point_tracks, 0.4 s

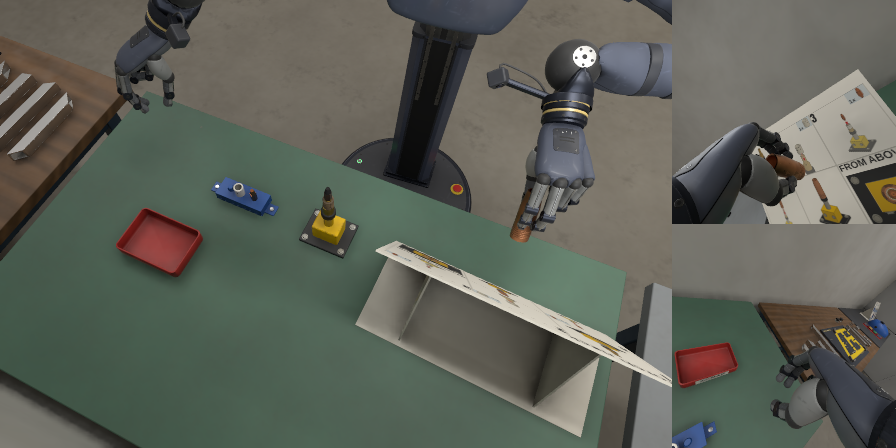R -326 -221 803, 0 58 82, -98 18 -13, 24, tips 15 27 124, 24 67 125, 6 66 125, -10 40 66, -22 39 60. L 287 -12 665, -10 81 57, 17 -55 81, 20, tips 14 -27 124, 24 -63 125, 6 -62 125, -10 -43 56, -22 -42 51. Camera 830, 0 -45 -89
0: (129.2, 39.9, 0.705)
1: (166.7, 98.8, 0.806)
2: (141.3, 102.3, 0.800)
3: (0.015, 0.027, 0.124)
4: (0.024, 0.067, 0.125)
5: (0.006, 0.066, 0.125)
6: (-0.010, 0.040, 0.066)
7: (-0.022, 0.039, 0.060)
10: (558.2, 141.5, 0.596)
11: (524.8, 208.2, 0.681)
12: (529.6, 222.7, 0.648)
13: (0.014, -0.027, 0.124)
14: (0.024, -0.063, 0.125)
15: (0.006, -0.062, 0.125)
16: (-0.010, -0.043, 0.056)
17: (-0.022, -0.042, 0.051)

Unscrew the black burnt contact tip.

0: (153.8, 53.3, 0.665)
1: (192.0, 110.3, 0.769)
2: (166.3, 117.2, 0.761)
5: (0.006, 0.067, 0.125)
6: (-0.010, 0.041, 0.066)
7: (-0.021, 0.039, 0.059)
10: (558.7, 141.1, 0.596)
11: (526.1, 210.5, 0.674)
12: (529.0, 219.4, 0.654)
13: (0.017, -0.045, 0.119)
14: (0.022, -0.053, 0.122)
15: (0.006, -0.053, 0.121)
16: (-0.010, -0.042, 0.056)
17: (-0.021, -0.041, 0.052)
